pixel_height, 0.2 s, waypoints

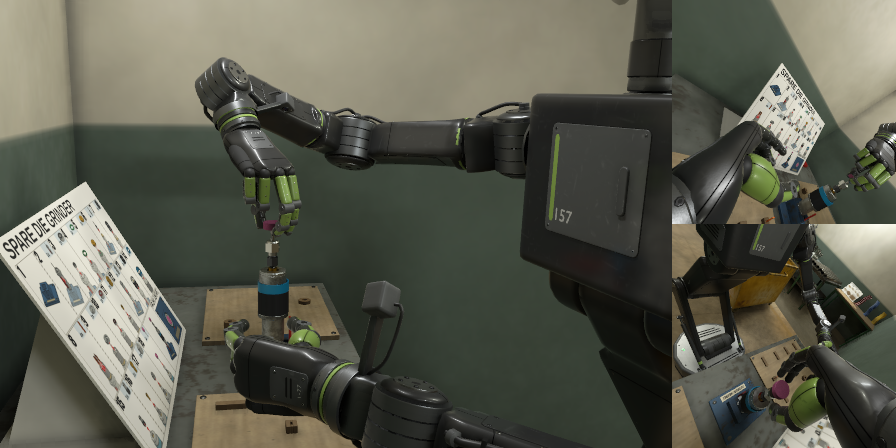R -89 190 903, 1 100 1, 64 0 -77, 38, tips 15 20 124, 24 73 125, 6 73 125, -10 40 63, -21 40 57. L -69 253 655, -15 0 99, 99 0 15, 25, tips 15 -19 124, 15 -74 125, 7 -43 74, -10 -40 66, -21 -39 59. Base. Camera 415, 0 20 98, 100 -2 0

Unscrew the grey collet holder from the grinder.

R272222226500554500501t500500500i500500500m500500500r500500502l500500501 L268325162500500500499t500501500i500499500m500500500r500500500l500500500 B500500500
